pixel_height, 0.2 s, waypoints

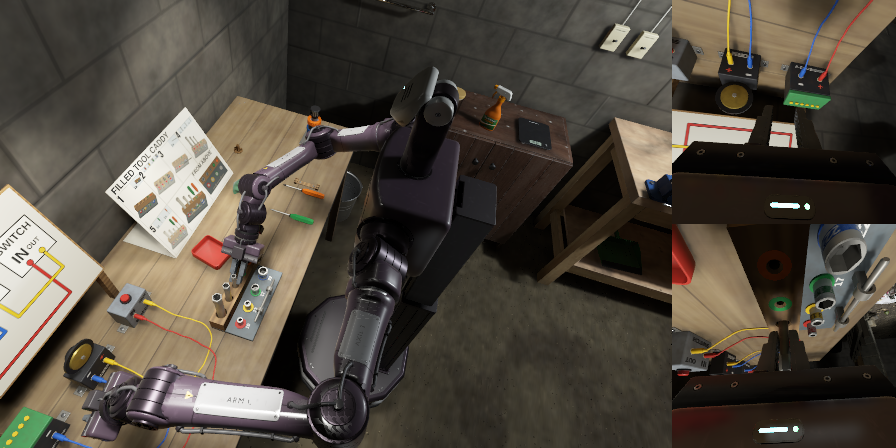R -172 1012 534, -18 76 -62, 96 0 -28, 12. L -382 882 153, -64 76 8, -13 -1 -99, 27. Base. Camera 1100, 10 79 60, 99 -13 0

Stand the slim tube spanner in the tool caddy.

R235278084500501500510 L094407217 B500500500
